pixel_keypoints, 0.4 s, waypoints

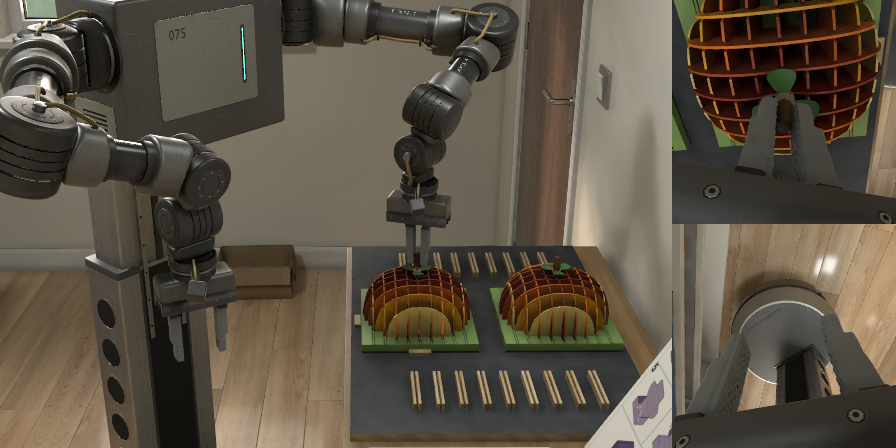R -202 182 1391, 2 92 39, -91 18 -38, 54. L 153 61 1745, 1 92 39, -94 -12 31, 13. Base. Camera 888, -2 -92 -39

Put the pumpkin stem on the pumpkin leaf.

L581462501575549500586552502 B500500500
